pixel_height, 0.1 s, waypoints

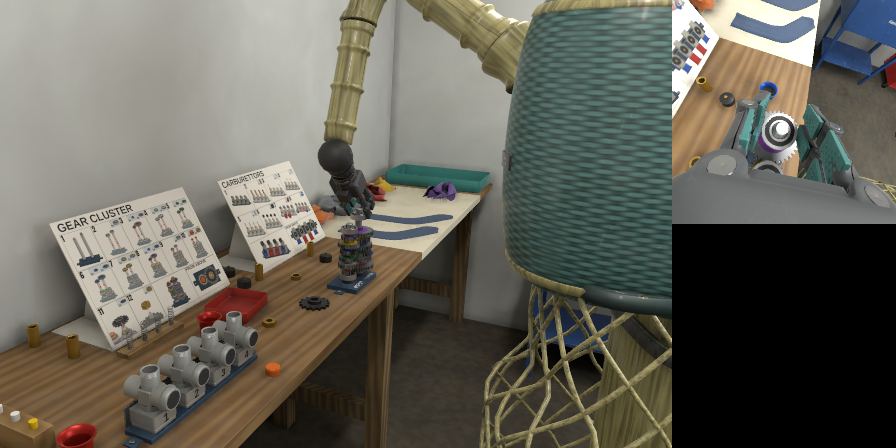R 74 385 1500, 31 72 62, 89 0 -45, 46. Base. Camera 601, 1 28 96, 100 -2 0

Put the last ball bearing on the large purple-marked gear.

R358214193500499500490 B500500500
